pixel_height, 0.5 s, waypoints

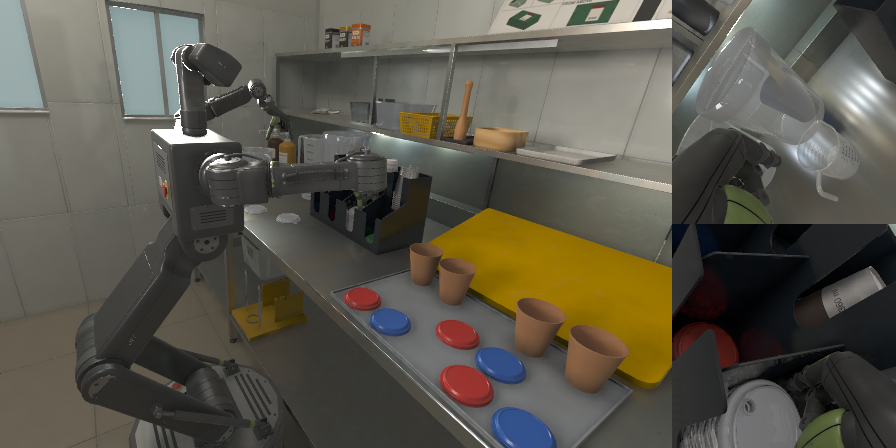R 123 402 1232, 17 98 -3, 20 0 98, 65, tips 15 -8 124, 15 102 125, 6 43 72, -10 42 61, -22 41 56. L -231 216 1590, -7 99 15, -88 1 -48, 69, tips 15 12 123, 15 -101 125, 6 -43 74, -9 -41 66, -21 -39 59. Base. Camera 512, 2 36 93, 100 -6 0

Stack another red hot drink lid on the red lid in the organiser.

R362205116500500500491t500505500i500495500m500500502r500499505l501499504 L280136297500500500501t500500500i500496498m500500500r500501499l501500499 B500500500
